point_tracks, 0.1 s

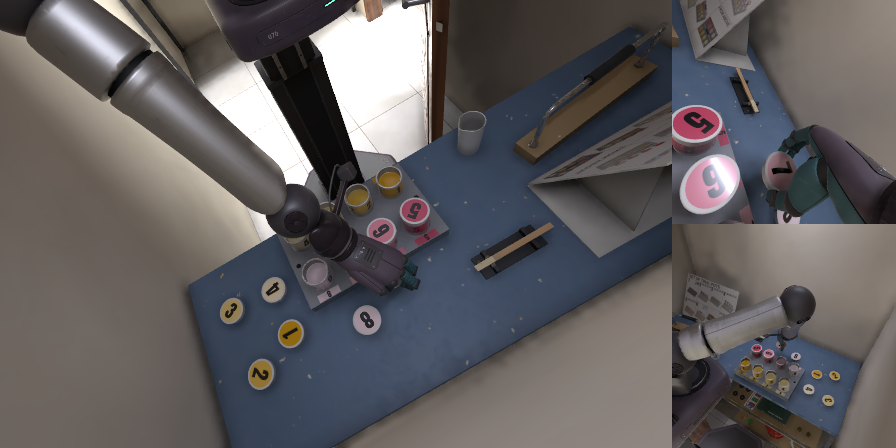R 97 88 605, 25 41 88, 86 31 -39, 50, tips 15 14 124, 24 78 125, 6 78 125, -10 42 56, -22 41 51. Base. Camera 697, -25 -40 -88
0: (379.1, 249.2, 0.500)
1: (370.7, 264.4, 0.619)
2: (406.2, 278.5, 0.591)
3: (0.015, 0.014, 0.124)
4: (0.024, 0.078, 0.125)
5: (0.006, 0.078, 0.125)
6: (-0.010, 0.042, 0.056)
7: (-0.022, 0.041, 0.051)
base: (0.000, 0.000, 0.000)

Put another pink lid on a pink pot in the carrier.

0: (344.6, 228.8, 0.512)
1: (346.6, 248.0, 0.628)
2: (372.2, 259.9, 0.606)
3: (0.017, 0.046, 0.116)
4: (0.022, 0.061, 0.122)
5: (0.006, 0.061, 0.120)
6: (-0.010, 0.043, 0.056)
7: (-0.021, 0.041, 0.051)
